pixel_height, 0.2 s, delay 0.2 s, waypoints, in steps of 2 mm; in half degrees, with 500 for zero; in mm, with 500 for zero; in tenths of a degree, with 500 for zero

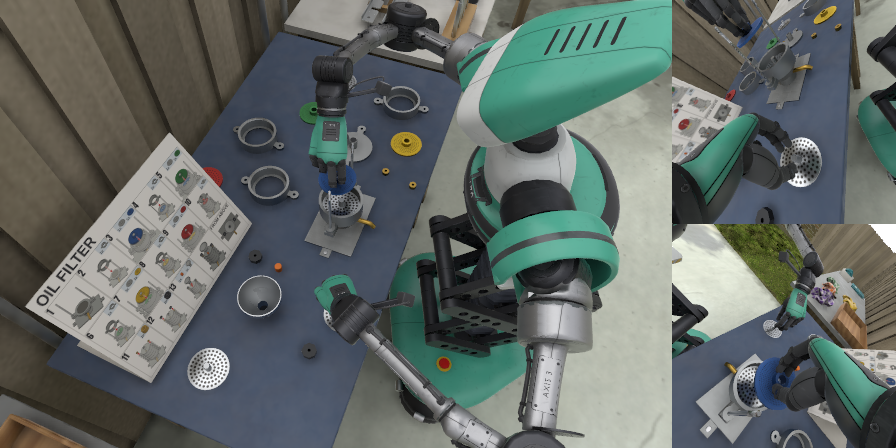R 0 852 650, 1 100 0, -7 1 -100, 16, tips 16 32 124, 23 62 124, 7 64 125, -10 42 56, -22 42 51. L 12 979 394, 0 100 0, 31 0 -95, 24, tips 15 -27 124, 24 -66 125, 6 -66 126, -10 -40 66, -21 -39 60. Base. Camera 1810, 0 85 52, 100 1 0

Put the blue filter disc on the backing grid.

R341189455500497499485t500519494i499493498m499488496r500499501l500500500 L343305416500500500499t500500500i500501500m500500500r500500499l500500500 B500500500
